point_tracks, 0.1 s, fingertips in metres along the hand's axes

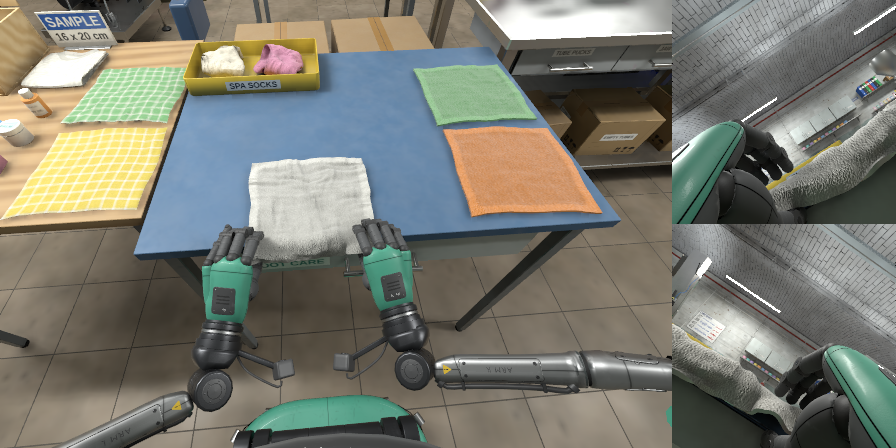R 46 31 555, -23 -47 85, -11 -86 -50, 35, tips 15 21 124, 21 70 126, 4 71 125, -13 71 121, -28 72 109. L -140 43 542, 10 -50 86, -3 86 50, 35, tips 15 -21 124, 21 -70 125, 4 -71 125, -12 -71 122, -28 -89 109. Base. Head -5 47. Camera 1268, 0 -57 -82
0: (384.4, 281.4, 0.452)
1: (361.1, 252.1, 0.569)
2: (359.0, 227.1, 0.541)
3 thumb: (0.015, 0.021, 0.124)
4 index: (0.021, 0.070, 0.126)
5 middle: (0.004, 0.071, 0.125)
6 ring: (-0.013, 0.071, 0.121)
7 little: (-0.028, 0.072, 0.109)
10: (229.5, 294.4, 0.439)
11: (257.6, 259.6, 0.556)
12: (254.7, 234.2, 0.528)
13 thumb: (0.015, -0.021, 0.124)
14 index: (0.021, -0.070, 0.125)
15 middle: (0.004, -0.071, 0.125)
16 ring: (-0.012, -0.071, 0.122)
17 little: (-0.028, -0.089, 0.109)
base: (0.000, 0.000, 0.000)
head: (-0.080, 0.820)

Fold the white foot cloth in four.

0: (385.2, 281.9, 0.449)
1: (361.5, 250.5, 0.563)
2: (359.7, 229.2, 0.540)
3 thumb: (0.015, 0.025, 0.124)
4 index: (0.021, 0.064, 0.126)
5 middle: (0.004, 0.066, 0.125)
6 ring: (-0.013, 0.066, 0.121)
7 little: (-0.028, 0.067, 0.109)
10: (228.5, 295.5, 0.435)
11: (256.9, 258.3, 0.550)
12: (254.3, 236.6, 0.527)
13 thumb: (0.015, -0.025, 0.124)
14 index: (0.021, -0.066, 0.125)
15 middle: (0.004, -0.066, 0.125)
16 ring: (-0.012, -0.066, 0.122)
17 little: (-0.028, -0.091, 0.109)
